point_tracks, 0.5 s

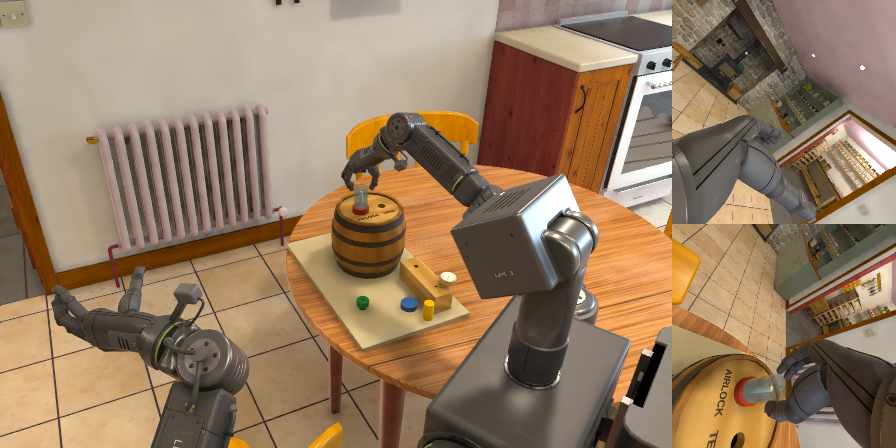R 63 -95 1475, 2 67 74, -100 -6 8, 36, tips 13 15 105, 20 64 105, 6 64 106, -8 34 52, -18 34 46. L -303 77 772, -43 -57 70, 90 -25 35, 81, tips 13 10 103, 18 -89 104, 3 -89 105, -11 -90 102, -24 -88 86. Base. Camera 949, 0 -85 -53
0: (361.3, 147.2, 1.386)
1: (372.1, 185.1, 1.473)
2: (349.3, 183.9, 1.478)
3: (0.013, 0.015, 0.105)
4: (0.020, 0.064, 0.105)
5: (0.006, 0.064, 0.106)
6: (-0.008, 0.034, 0.052)
7: (-0.018, 0.034, 0.046)
10: (115.3, 349.5, 0.687)
11: (139.2, 271.7, 0.789)
12: (57.8, 294.2, 0.755)
13: (0.013, 0.010, 0.103)
14: (0.018, -0.089, 0.104)
15: (0.003, -0.089, 0.105)
16: (-0.011, -0.090, 0.102)
17: (-0.024, -0.088, 0.086)
base: (0.000, 0.000, 0.000)

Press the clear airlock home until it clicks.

0: (361.3, 146.0, 1.387)
1: (366.3, 184.3, 1.474)
2: (355.4, 183.8, 1.476)
3: (0.015, 0.042, 0.098)
4: (0.018, 0.049, 0.103)
5: (0.005, 0.049, 0.102)
6: (-0.008, 0.034, 0.054)
7: (-0.018, 0.033, 0.048)
10: (115.4, 349.6, 0.687)
11: (139.4, 271.7, 0.789)
12: (57.9, 294.1, 0.754)
